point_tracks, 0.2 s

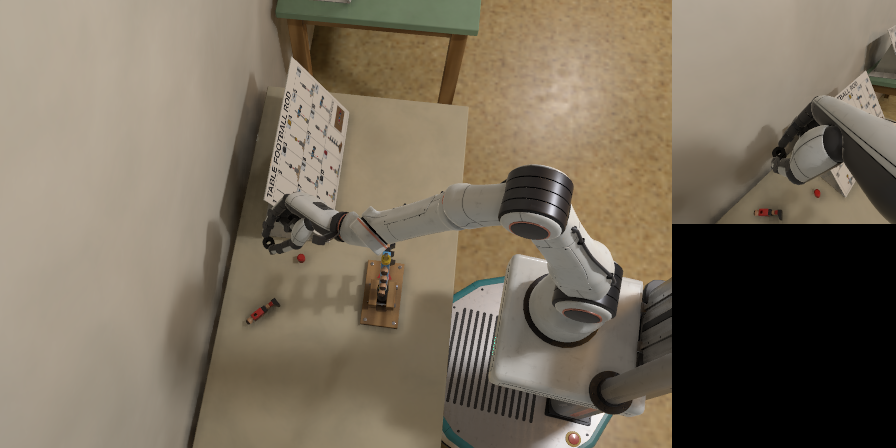R -151 35 1557, -63 52 57, -40 -85 33, 10, tips 22 43 176, 23 86 178, 9 64 89, -14 60 80, -31 59 72. Base. Camera 1759, -4 -36 -93
0: (301.6, 210.6, 1.488)
1: (272.9, 243.6, 1.552)
2: (268.1, 232.4, 1.562)
3: (0.022, 0.043, 0.176)
4: (0.023, 0.086, 0.178)
5: (0.009, 0.064, 0.089)
6: (-0.014, 0.060, 0.080)
7: (-0.031, 0.059, 0.072)
base: (0.000, 0.000, 0.000)

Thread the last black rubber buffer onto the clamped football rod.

0: (311.3, 204.7, 1.469)
1: (282.6, 239.4, 1.531)
2: (278.6, 232.3, 1.537)
3: (0.022, 0.062, 0.172)
4: (0.025, 0.069, 0.172)
6: (-0.014, 0.061, 0.079)
7: (-0.030, 0.059, 0.072)
